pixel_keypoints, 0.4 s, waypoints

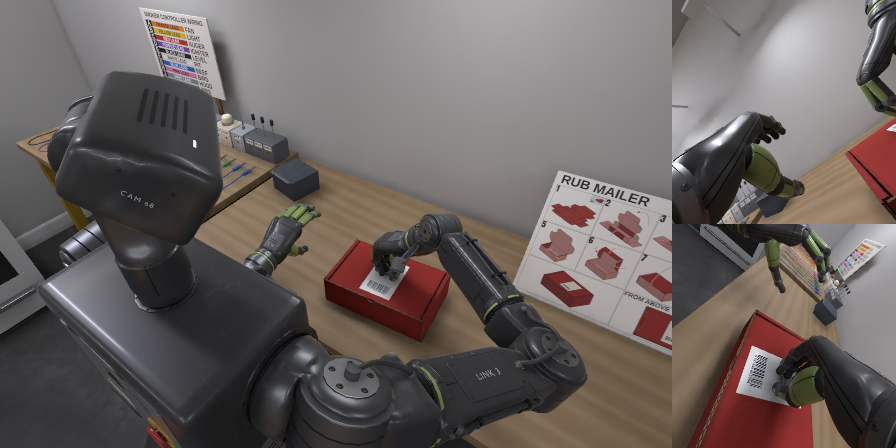R 121 114 958, 5 72 69, -72 -45 53, 11, tips 15 33 125, 21 60 125, 4 60 125, -13 60 121, -28 62 109. L -64 18 987, 46 -11 88, -30 92 27, 78, tips 15 0 125, 21 -93 125, 4 -93 125, -13 -93 122, -28 -95 107. Base. Camera 797, -6 -77 -64

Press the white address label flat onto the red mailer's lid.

R553515494554574496546565492t499500500i500500501m500499500r500500500l500501500 L438512511462528508472477511t500500500i500500501m500500500r500500500l500500500 B500500500
